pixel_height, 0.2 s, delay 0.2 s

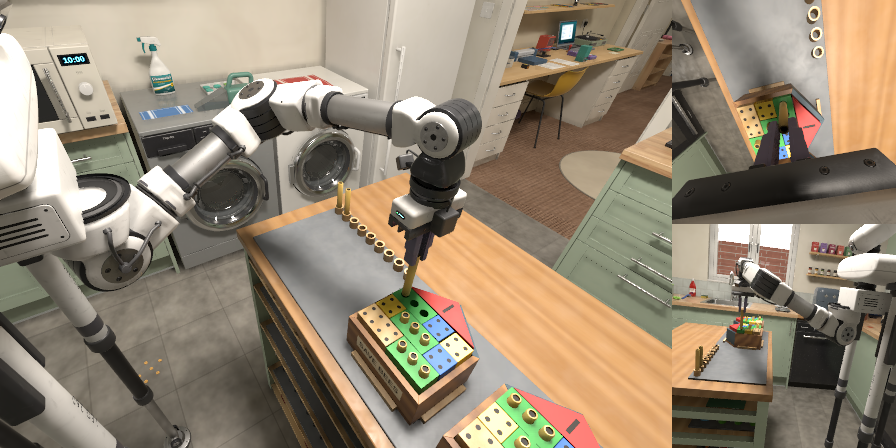R 151 399 414, 0 100 0, 84 0 54, 14. Base. Camera 606, 2 63 78, 100 -4 0

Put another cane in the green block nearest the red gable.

R413258196501500499494 B500500500
